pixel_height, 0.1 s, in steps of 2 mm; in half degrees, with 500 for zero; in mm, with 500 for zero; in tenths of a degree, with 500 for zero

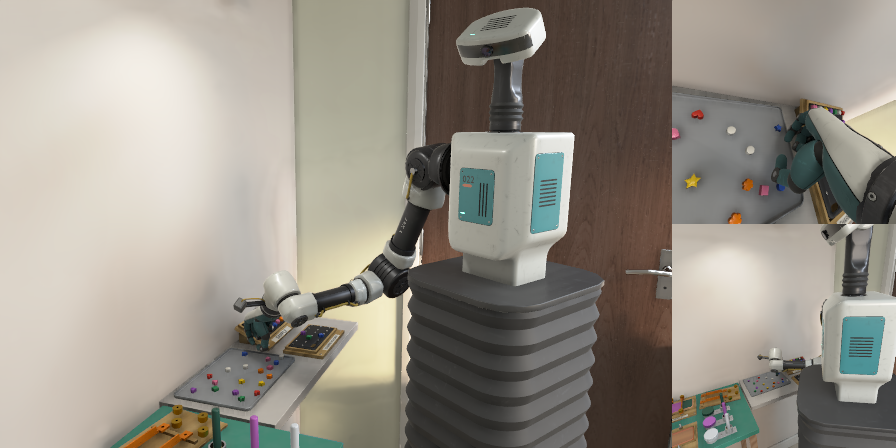R -210 581 1269, -2 100 3, -59 -4 81, 11, tips 17 29 107, 17 66 108, 7 44 74, -10 40 66, -21 39 60. Base. Camera 1445, 0 19 98, 100 0 0

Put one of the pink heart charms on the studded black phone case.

R246352431500481500499t500500500i500501499m500499499r500500500l500500500 B500500500
